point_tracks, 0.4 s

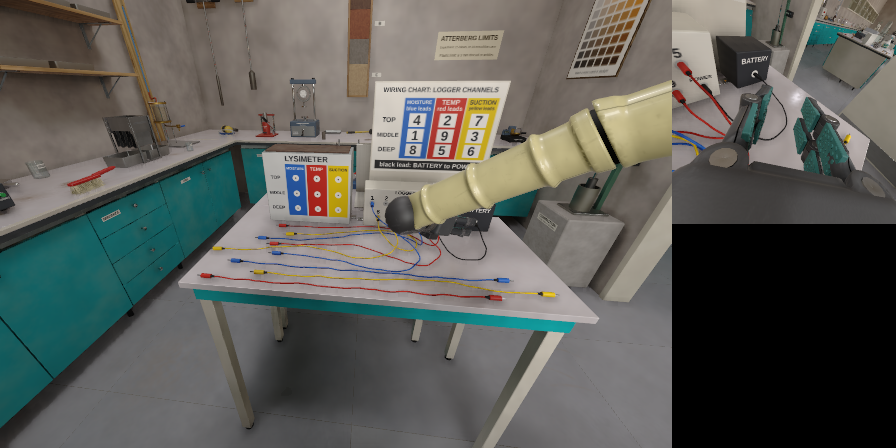R 342 -3 705, 82 7 57, 50 41 -76, 41. Base. Camera 1318, 0 -88 -47
0: (432.6, 218.5, 0.637)
1: (449.3, 217.7, 0.729)
2: (468.4, 226.5, 0.682)
base: (0.000, 0.000, 0.000)

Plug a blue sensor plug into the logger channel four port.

0: (460.7, 239.2, 0.627)
1: (488.5, 242.4, 0.689)
2: (505.5, 255.0, 0.636)
